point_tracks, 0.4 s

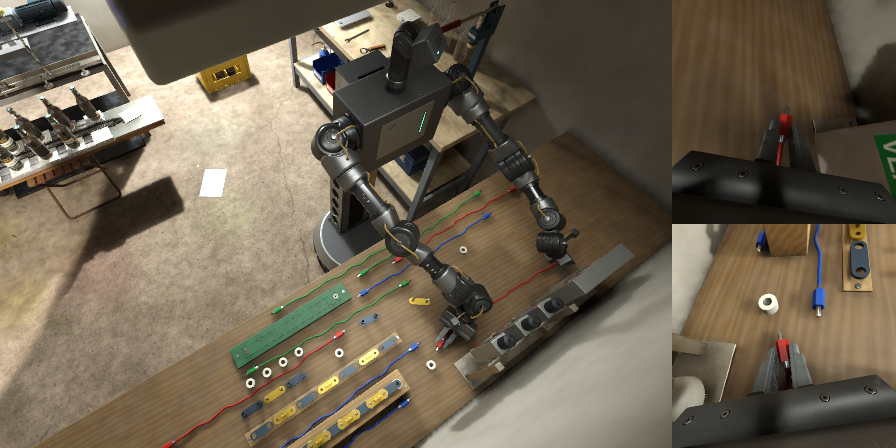R 364 404 1231, -42 80 43, -77 -56 29, 16. L 875 141 1377, 65 36 67, 24 73 -63, 14. Base. Camera 2145, 1 -48 -88
0: (461.3, 316.7, 1.179)
1: (445.9, 344.3, 1.225)
2: (436.8, 337.4, 1.236)
10: (555.7, 250.0, 1.297)
11: (566.2, 263.3, 1.366)
12: (560.4, 256.1, 1.388)
base: (0.000, 0.000, 0.000)

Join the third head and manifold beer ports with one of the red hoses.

0: (461.9, 315.3, 1.168)
1: (445.2, 342.2, 1.215)
2: (440.1, 338.4, 1.222)
10: (557.3, 246.5, 1.288)
11: (567.1, 259.6, 1.358)
12: (563.6, 255.5, 1.372)
